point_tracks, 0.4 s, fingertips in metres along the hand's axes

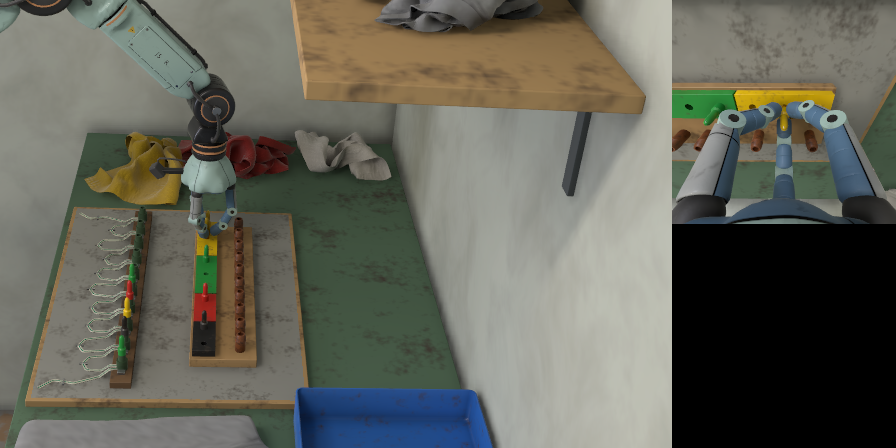R -232 7 1957, -8 86 50, 42 -42 80, 7, tips 0 -11 147, 10 6 147, -9 6 146. Base. Camera 1861, 8 -86 -50
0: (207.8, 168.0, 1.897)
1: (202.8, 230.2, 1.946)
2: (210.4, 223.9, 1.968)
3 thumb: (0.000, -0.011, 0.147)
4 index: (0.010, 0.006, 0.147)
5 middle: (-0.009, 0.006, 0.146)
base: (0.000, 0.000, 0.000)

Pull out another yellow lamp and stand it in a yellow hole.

0: (207.7, 170.7, 1.900)
1: (203.7, 231.9, 1.952)
2: (209.4, 227.2, 1.968)
3 thumb: (0.000, -0.002, 0.143)
4 index: (0.000, -0.002, 0.141)
5 middle: (0.000, 0.001, 0.141)
